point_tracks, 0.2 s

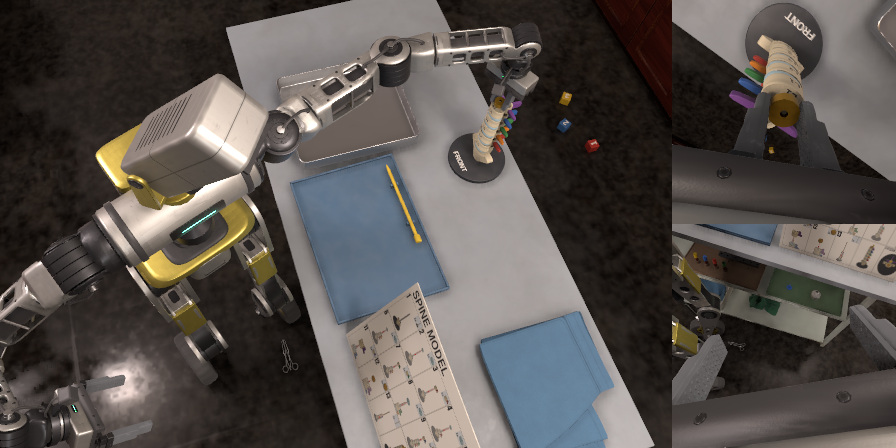R -378 331 1122, 72 -5 69, 61 53 -59, 110. L 399 -299 1477, -1 42 91, -69 -66 30, 25. Base. Camera 1477, 1 -42 -91
0: (62.9, 420.0, 1.038)
1: (115.9, 378.4, 1.160)
2: (144.7, 428.1, 1.083)
10: (513.0, 67.7, 1.368)
11: (492.4, 94.5, 1.484)
12: (506.5, 105.5, 1.470)
base: (0.000, 0.000, 0.000)

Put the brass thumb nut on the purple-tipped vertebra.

0: (63.0, 420.0, 1.038)
1: (116.1, 378.4, 1.160)
2: (144.9, 428.0, 1.083)
10: (513.1, 68.0, 1.369)
11: (497.7, 97.0, 1.482)
12: (501.1, 103.4, 1.474)
